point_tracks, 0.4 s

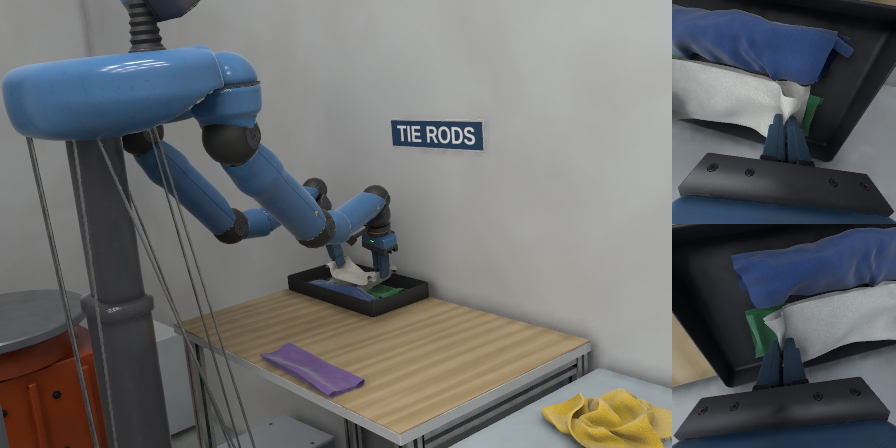R 128 134 2172, 10 90 43, -63 -27 73, 8. L 8 110 2326, 32 94 16, -56 5 82, 7. Base. Camera 1544, -9 -97 -22
0: (377.6, 232.6, 2.120)
1: (384.4, 272.7, 2.161)
2: (377.7, 269.5, 2.182)
10: (324.7, 222.3, 2.307)
11: (335.0, 260.1, 2.337)
12: (340.1, 260.0, 2.315)
base: (0.000, 0.000, 0.000)

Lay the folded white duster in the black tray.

0: (381.7, 238.1, 2.131)
1: (387.2, 278.3, 2.171)
2: (380.7, 275.1, 2.190)
10: (328.4, 227.7, 2.317)
11: (337.5, 265.6, 2.346)
12: (342.8, 265.6, 2.323)
